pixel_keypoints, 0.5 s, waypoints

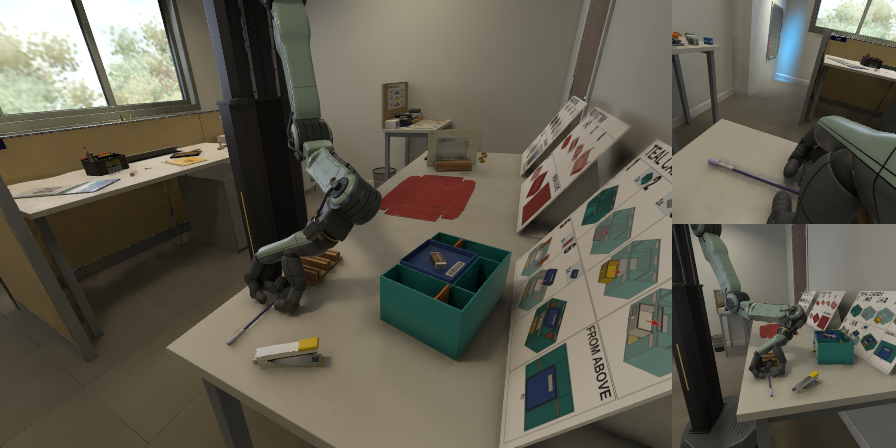R -124 158 578, -19 98 7, -86 -20 48, 9, tips 22 36 128, 23 77 130, 8 52 90, -13 49 79. Base. Camera 1154, -7 -91 -41

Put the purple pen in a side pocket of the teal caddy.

R445532502439626505431621500t500504500i501493500m500500500r500500499 B500500500
